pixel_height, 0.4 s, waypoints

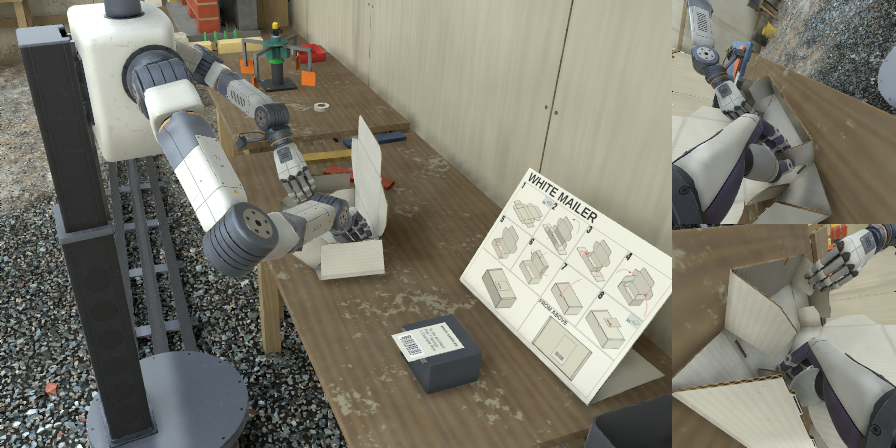R 58 838 1273, 57 81 13, -28 4 96, 0, tips 17 38 124, 27 51 126, 4 49 125, -13 47 121, -28 49 109. L -93 816 1489, 37 93 7, -13 -2 99, 5, tips 15 -37 125, 21 -58 125, 4 -55 125, -12 -53 122, -28 -57 109. Base. Camera 883, 0 52 86, 100 -1 0

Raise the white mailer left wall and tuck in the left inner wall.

R357249040499500501500t500523490i493487494m500496498r501499500l500500500 L298195067500500500495t500496498i500507500m500503500r500501500l500505500 B500500500
